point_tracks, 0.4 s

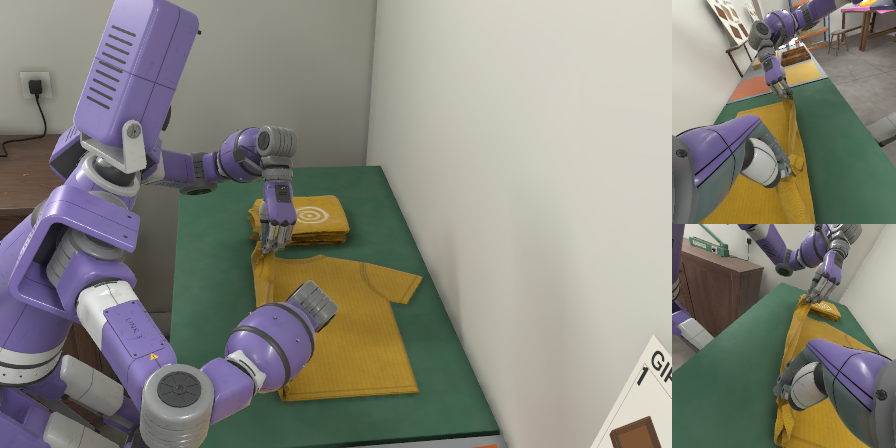R -119 247 1399, -30 85 44, -5 -48 88, 0, tips 13 51 119, 22 47 123, 4 59 127, -12 49 122. L -153 46 1625, -30 85 44, -42 -53 73, 0, tips 15 -47 122, 17 -60 126, 4 -54 125, -12 -50 122. Base. Camera 985, 4 -87 -50
0: (288.4, 304.9, 1.345)
1: (270.6, 360.3, 1.390)
2: (270.9, 353.4, 1.407)
3: (0.013, 0.051, 0.119)
4: (0.022, 0.047, 0.123)
5: (0.004, 0.059, 0.127)
6: (-0.012, 0.049, 0.122)
10: (278.6, 196.0, 1.572)
11: (262.2, 241.6, 1.633)
12: (265.5, 246.8, 1.618)
13: (0.015, -0.047, 0.122)
14: (0.017, -0.060, 0.126)
15: (0.004, -0.054, 0.125)
16: (-0.012, -0.050, 0.122)
base: (0.000, 0.000, 0.000)

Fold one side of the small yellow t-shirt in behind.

0: (290.1, 304.9, 1.346)
1: (271.8, 360.3, 1.390)
2: (272.0, 353.5, 1.407)
3: (0.019, 0.071, 0.108)
4: (0.020, 0.037, 0.117)
5: (0.005, 0.044, 0.120)
6: (-0.012, 0.050, 0.122)
10: (281.0, 196.4, 1.574)
11: (264.0, 241.9, 1.634)
12: (267.3, 247.1, 1.619)
13: (0.019, -0.072, 0.108)
14: (0.020, -0.036, 0.116)
15: (0.005, -0.045, 0.120)
